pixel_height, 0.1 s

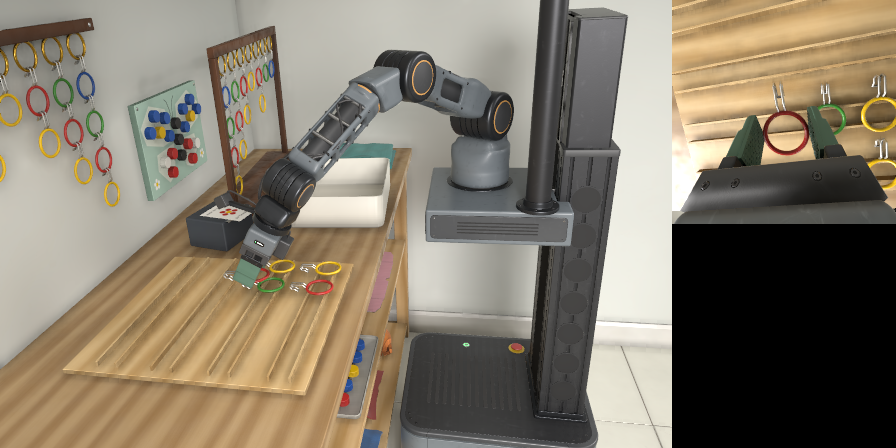R -191 489 924, -47 88 7, 18 2 98, 54. Base. Camera 580, -3 40 91, 100 7 0

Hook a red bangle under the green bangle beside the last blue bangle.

R249240132496495497496 B500500500
